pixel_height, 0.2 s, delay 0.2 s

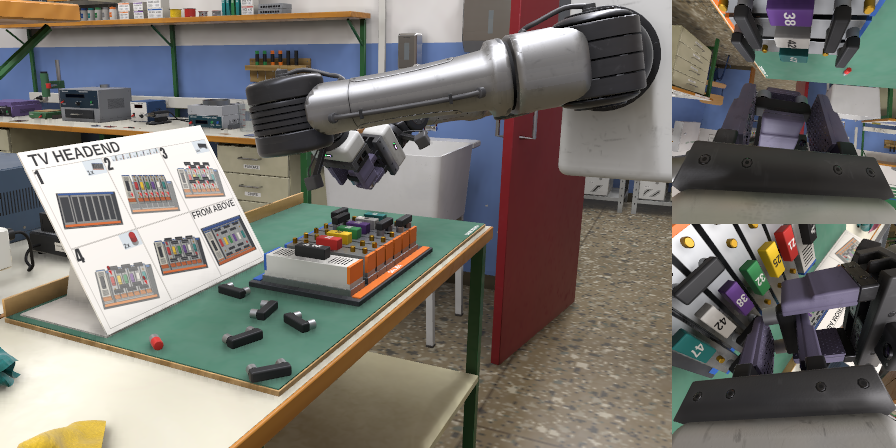R 51 237 1287, -53 64 -56, -44 -77 -47, 25. L 37 233 1272, 44 77 47, -74 0 68, 54. Base. Camera 417, 0 25 97, 100 1 0

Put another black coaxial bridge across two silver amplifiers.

R362176180500500500512 L355175184500500500490 B500500500
